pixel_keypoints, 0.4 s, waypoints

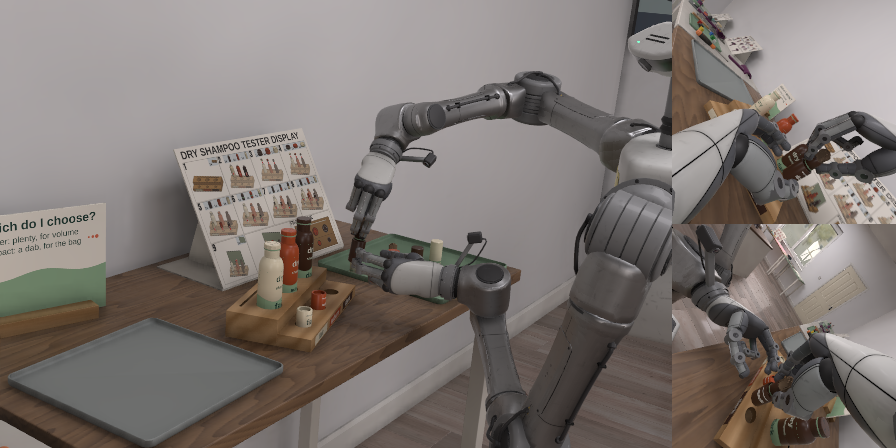R 48 9 1731, -35 91 23, -19 17 -97, 11, tips 16 36 134, 26 65 136, 7 62 135, -11 46 60. L 72 60 1706, -57 -26 78, 82 -10 57, 44, tips 14 -21 134, 26 -80 136, 7 -81 135, -11 -43 71. Base. Camera 1497, 7 -96 -28

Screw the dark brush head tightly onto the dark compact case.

R539419500523504497521508503t496519493i497485494m500496498r500500500 L567569511540539510516544512t500499500r500500500 B500500500
